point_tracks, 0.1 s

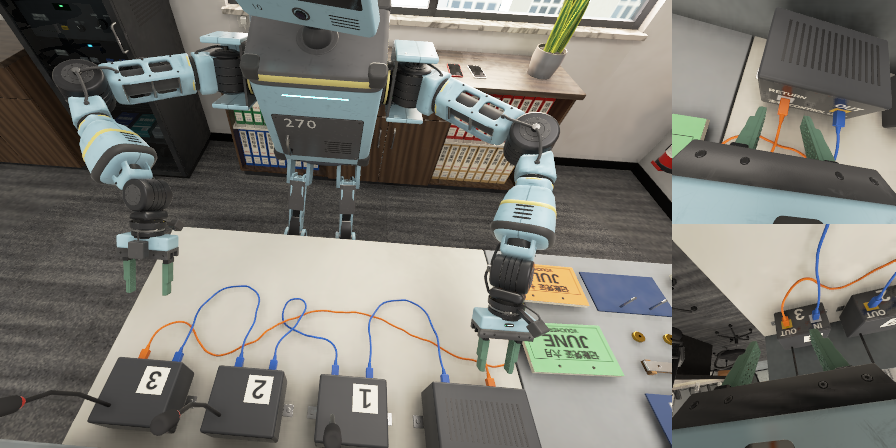R -419 143 701, -7 99 14, 100 8 -2, 70. L 344 305 677, -7 98 18, -100 -7 2, 49. Base. Camera 789, 3 -64 -77
0: (147.5, 234.1, 0.684)
1: (128.1, 285.2, 0.702)
2: (167.9, 288.4, 0.700)
10: (503.4, 312.6, 0.655)
11: (478.1, 362.8, 0.677)
12: (510.0, 365.4, 0.676)
base: (0.000, 0.000, 0.000)

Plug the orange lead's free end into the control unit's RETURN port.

0: (147.3, 233.8, 0.684)
1: (127.9, 284.9, 0.701)
2: (167.7, 288.2, 0.700)
10: (505.1, 288.3, 0.655)
11: (476.4, 338.9, 0.678)
12: (514.9, 341.9, 0.677)
